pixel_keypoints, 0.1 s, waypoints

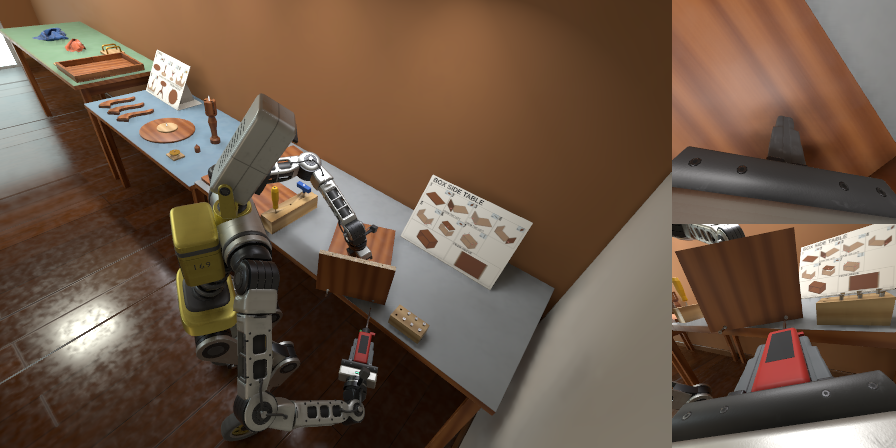R 89 391 1119, 23 -63 74, 97 17 -15, 42. L 104 150 1368, 19 62 76, 47 62 -62, 0. Base. Camera 1780, 9 -74 -66

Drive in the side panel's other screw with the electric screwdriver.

R516736493514679493531684495 L520535509524564507522558507 B500500500
